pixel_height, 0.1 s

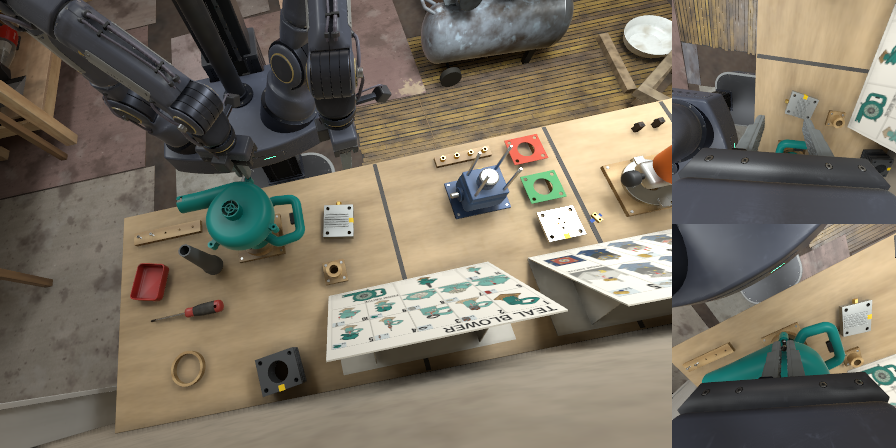R -290 677 389, 0 100 0, 99 0 -17, 8. L -50 640 404, 0 100 0, 22 0 -97, 54. Base. Camera 888, -10 93 34, 99 10 0

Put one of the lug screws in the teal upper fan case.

R244173202500500500492 L342151248500500500500 B500500500
